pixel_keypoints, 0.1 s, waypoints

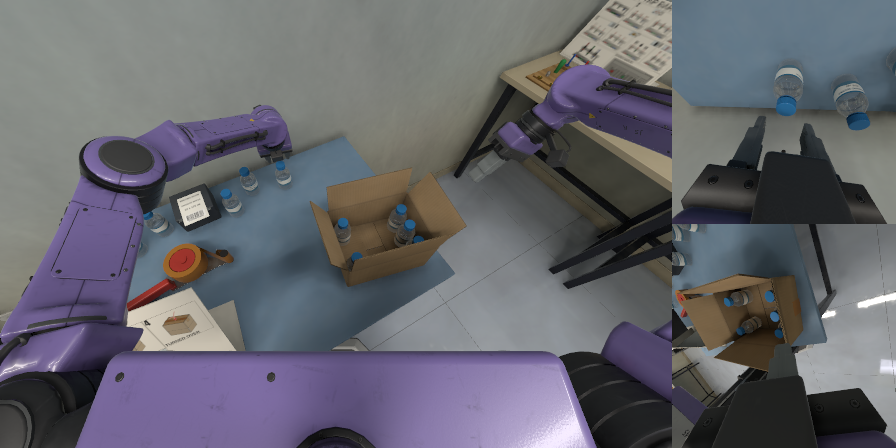R 335 -118 604, -46 55 70, 85 3 53, 0. L -189 -222 825, -12 8 99, -96 24 -13, 49. Base. Head 0 60. Camera 759, 0 -50 -87

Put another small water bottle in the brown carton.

R688365501636424500641426500 L440389542434411536454405536 B500500500 E499499
